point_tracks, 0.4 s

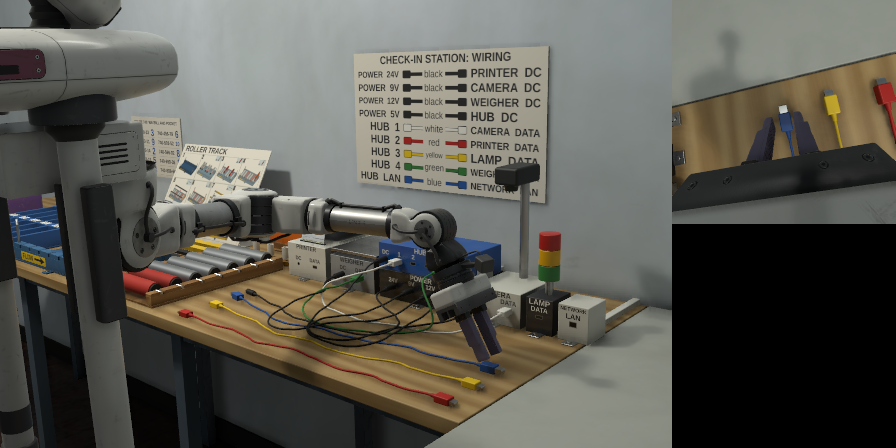R 253 211 1289, 39 91 -15, -69 18 -70, 27. Base. Camera 523, -4 -98 -21
0: (457.0, 283.1, 1.306)
1: (494.4, 345.3, 1.305)
2: (478.9, 353.6, 1.272)
base: (0.000, 0.000, 0.000)

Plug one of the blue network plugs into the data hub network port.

0: (456.3, 285.2, 1.307)
1: (493.8, 347.1, 1.306)
2: (478.4, 355.6, 1.273)
